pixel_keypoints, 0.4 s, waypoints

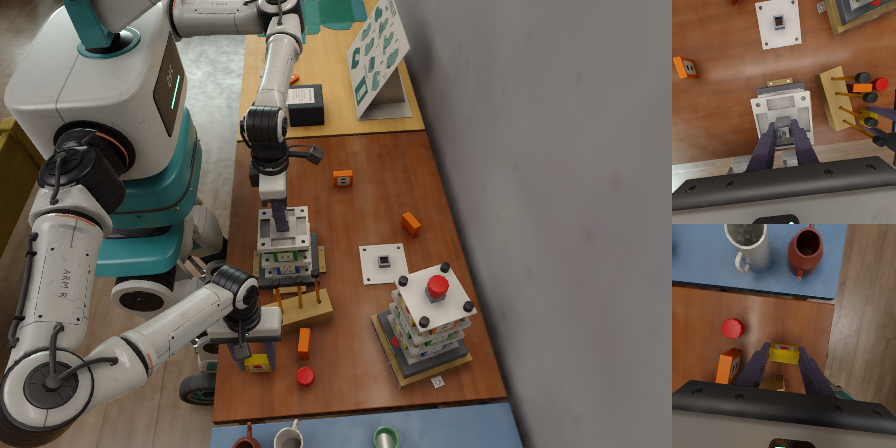R -162 285 909, 2 70 71, -100 4 -1, 51. L -118 -11 958, 1 61 79, 8 79 -61, 27. Base. Camera 931, -1 -61 -79

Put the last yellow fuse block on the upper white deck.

R412658500437703500405705499 L440440510446512505446479513 B500500500
